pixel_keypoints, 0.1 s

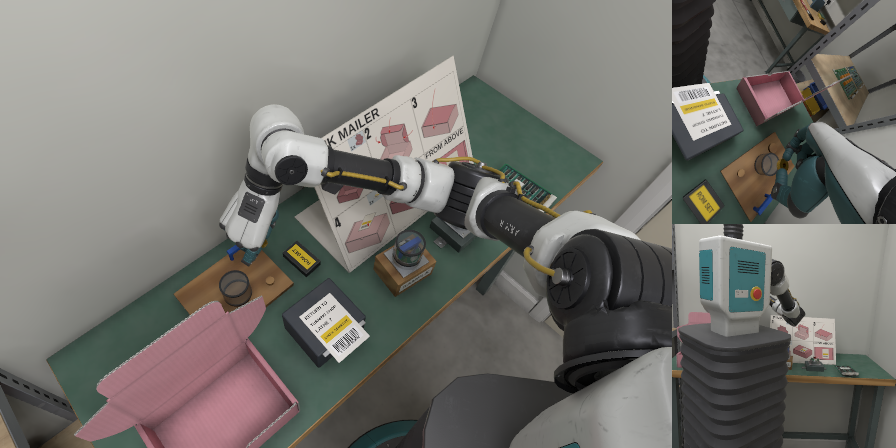R -133 34 827, -8 36 93, -43 83 -36, 6, tips 18 32 106, 19 60 108, 6 45 63, -10 43 56, -22 42 51. Base. Camera 1738, 1 -54 -84

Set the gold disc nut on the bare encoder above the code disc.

R418490500426520499421535501t500503498i501495498m500499501r500499500l500500500 B500501448
